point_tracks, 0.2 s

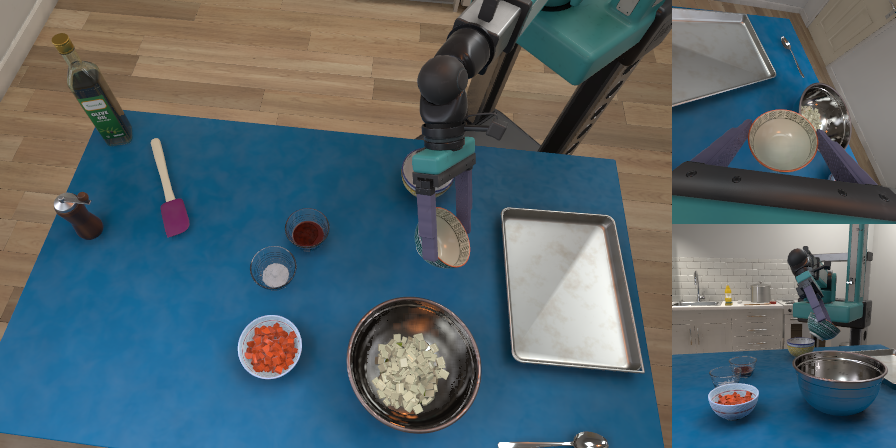R 194 26 854, 12 92 38, -63 37 -68, 110. Camera 1826, 0 -46 -89
0: (444.4, 171.9, 0.808)
1: (463.8, 224.1, 0.898)
2: (427.8, 253.3, 0.809)

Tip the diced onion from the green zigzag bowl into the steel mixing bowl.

0: (433.4, 165.9, 0.846)
1: (467.3, 213.4, 0.920)
2: (428.6, 243.7, 0.853)
